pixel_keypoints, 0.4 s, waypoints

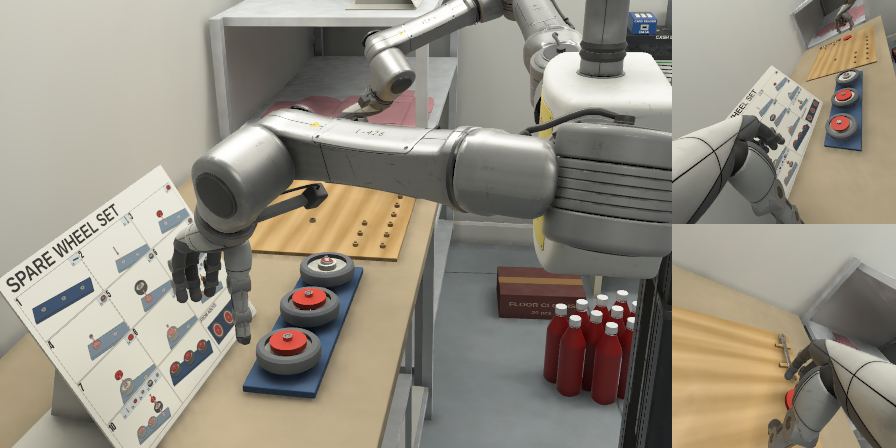R 42 -157 1848, 3 92 40, -69 -27 67, 40, tips 13 12 129, 16 89 130, 7 47 80, -11 43 71. L -132 101 956, 3 91 41, 55 33 -77, 104, tips 9 10 133, 25 -112 135, 6 -113 135, -11 -113 131. Base. Camera 708, -4 -91 -41

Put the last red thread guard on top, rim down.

R520320547530398545512388547t500500500i500499500m500500500r500500499 L379487500 B500500500
